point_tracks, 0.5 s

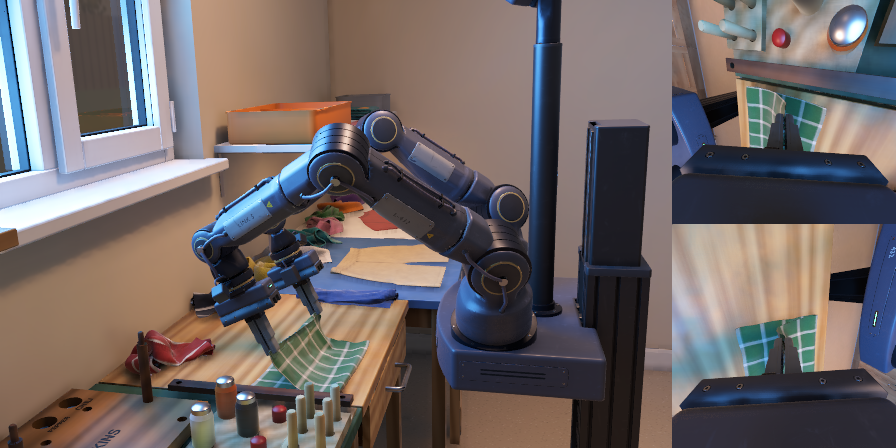R -46 187 1453, 45 89 10, 86 -39 -32, 3. L -122 231 1243, 44 89 11, -86 39 32, 2. Base. Camera 1353, -4 -97 -23
0: (289.3, 259.8, 1.440)
1: (309.7, 309.9, 1.456)
2: (318.4, 306.3, 1.449)
10: (240.7, 289.8, 1.230)
11: (265.2, 347.9, 1.246)
12: (274.9, 344.0, 1.239)
base: (0.000, 0.000, 0.000)

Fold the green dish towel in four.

0: (278.1, 270.5, 1.452)
1: (299.6, 319.7, 1.468)
2: (309.1, 315.4, 1.460)
10: (227.4, 303.6, 1.243)
11: (252.7, 360.8, 1.258)
12: (263.5, 356.1, 1.250)
